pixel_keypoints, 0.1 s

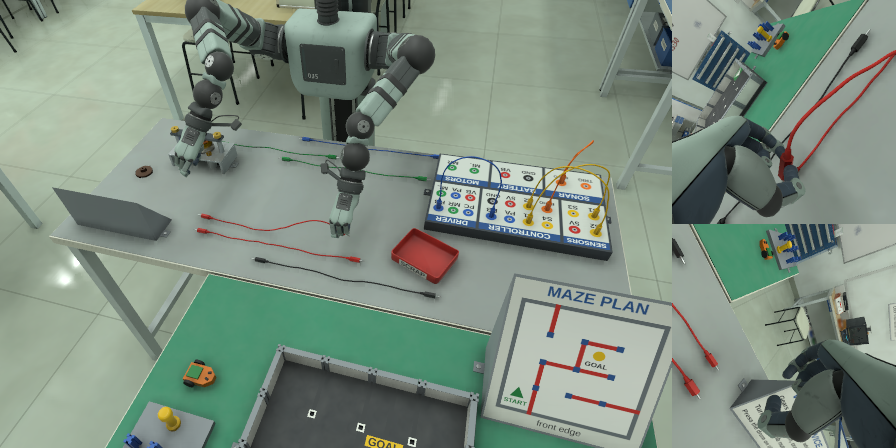R -379 -141 1181, -28 58 76, -28 71 -65, 14, tips 14 20 90, 14 58 91, 5 37 62, -9 34 55. L 11 23 1161, 6 69 72, 35 -70 63, 3, tips 15 -28 90, 15 -48 91, 6 -38 53, -9 -36 47. Base. Camera 925, -5 -68 -73

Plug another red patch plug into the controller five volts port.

R360375510359415511352430507t500498500i500502500m500500500r500500499 L501461500505509498503514502t500494498i501507496m500500500r500500500 B500500500
